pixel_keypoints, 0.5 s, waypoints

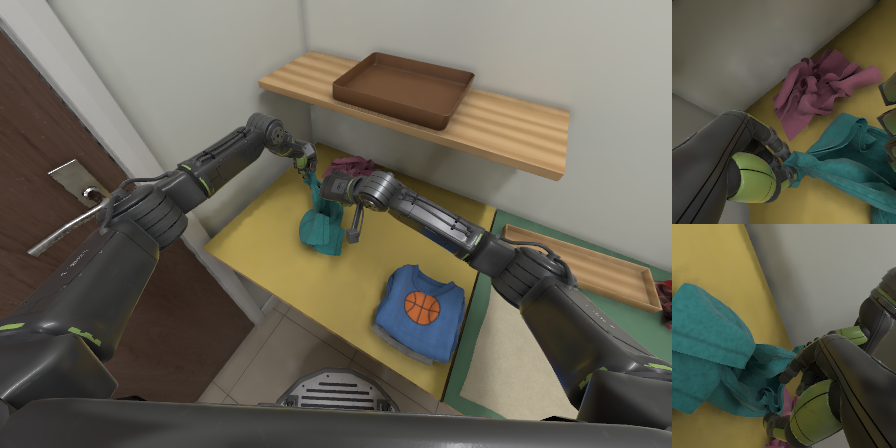R 3 -67 708, 10 11 99, -92 -36 13, 22, tips 15 21 124, 15 72 125, 6 44 74, -10 40 66, -21 39 59. L -88 -148 762, 0 62 79, -52 67 -53, 0, tips 17 -46 123, 21 -61 125, 3 -51 127, -13 -50 122, -28 -51 110. Base. Head 2 52. Camera 605, 0 -61 -79

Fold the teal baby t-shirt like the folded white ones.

R491447555501461549490456545t500500501i500500500m500499500r500500500l500500500 L466373500t500487494i500508498m501508496r500500500l500499500 B500500500 E501500
